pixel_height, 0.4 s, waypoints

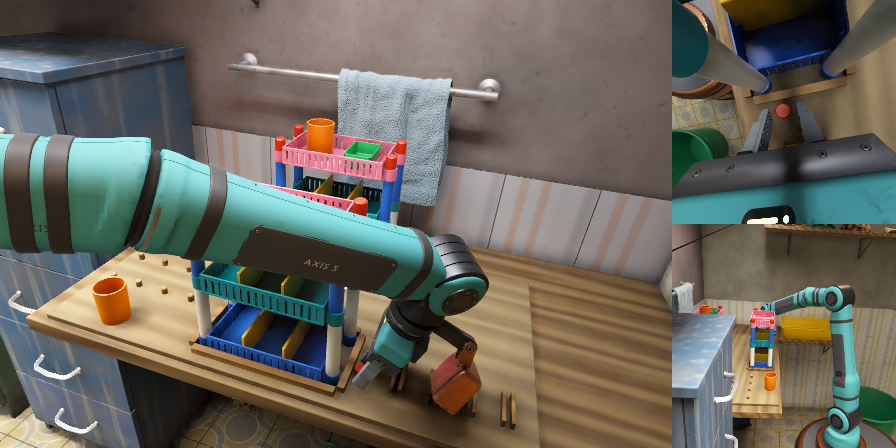R 71 528 495, -38 91 13, 32 0 95, 36. Camera 563, 2 48 88, 100 -5 0

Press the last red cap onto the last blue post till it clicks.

R362371029500500500474
